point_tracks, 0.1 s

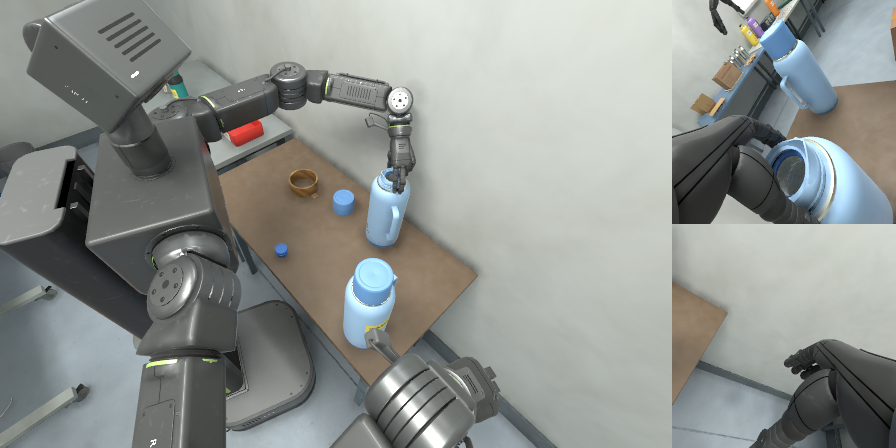R 153 230 421, 0 62 78, 93 -29 24, 81, tips 13 -10 103, 18 89 104, 3 90 105, -11 90 102, -24 88 86. L 164 -131 858, 0 62 78, -12 -78 62, 81, tips 13 8 104, 20 -86 105, 6 -90 105, -8 -34 50, -18 -34 45. Base. Camera 872, 0 -62 -78
0: (475.3, 365.7, 0.327)
1: (412.8, 402.6, 0.409)
2: (473.0, 372.3, 0.433)
3: (0.013, -0.010, 0.103)
4: (0.018, 0.089, 0.104)
5: (0.003, 0.090, 0.105)
6: (-0.011, 0.090, 0.102)
7: (-0.024, 0.088, 0.086)
10: (399.5, 142.2, 0.764)
11: (388.2, 165.7, 0.889)
12: (396.7, 189.7, 0.826)
13: (0.013, 0.008, 0.104)
14: (0.020, -0.086, 0.105)
15: (0.006, -0.090, 0.105)
16: (-0.008, -0.034, 0.050)
17: (-0.018, -0.034, 0.045)
base: (0.000, 0.000, 0.000)

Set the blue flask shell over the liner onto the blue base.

0: (475.3, 365.5, 0.327)
1: (412.6, 402.5, 0.409)
2: (472.8, 372.2, 0.433)
10: (399.5, 141.8, 0.763)
11: (388.2, 165.3, 0.888)
12: (396.7, 189.3, 0.826)
13: (0.013, 0.007, 0.105)
14: (0.019, -0.086, 0.105)
15: (0.005, -0.090, 0.105)
16: (-0.008, -0.034, 0.052)
17: (-0.018, -0.033, 0.047)
